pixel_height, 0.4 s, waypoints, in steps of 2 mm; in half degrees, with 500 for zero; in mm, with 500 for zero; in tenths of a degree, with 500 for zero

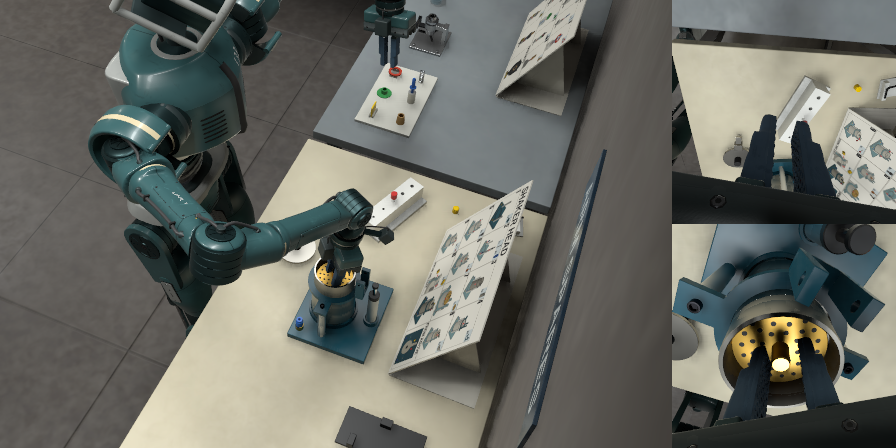R 39 1280 847, -14 99 -5, 32 0 -95, 25. L 162 1129 1349, 6 96 -26, 86 -18 -48, 15. Base. Camera 2294, 3 79 61, 100 -3 0

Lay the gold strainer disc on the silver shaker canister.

R334264524500500500501 L388060583
